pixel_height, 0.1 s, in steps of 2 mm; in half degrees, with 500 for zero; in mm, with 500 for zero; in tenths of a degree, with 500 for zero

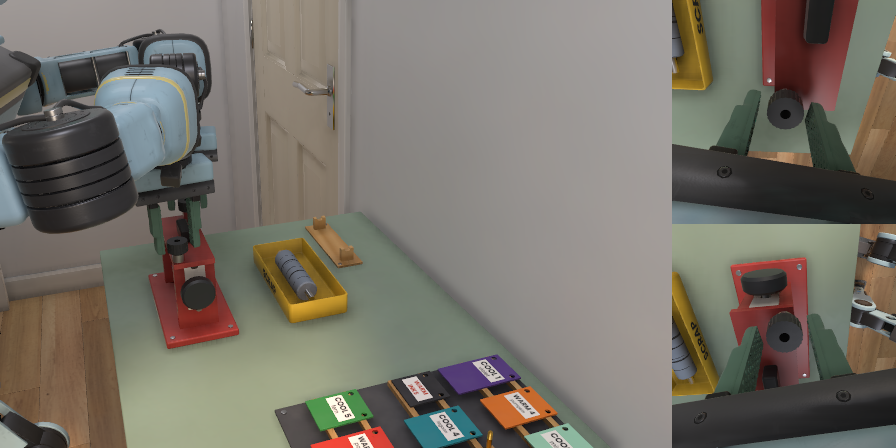R -231 424 883, 0 100 0, -88 0 -48, 41. L -248 425 1042, 1 100 0, -98 1 -18, 41. Base. Camera 1381, 0 41 91, 100 0 0

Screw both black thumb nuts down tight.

R176241478500442500500 L186200478500442500500 B500500500
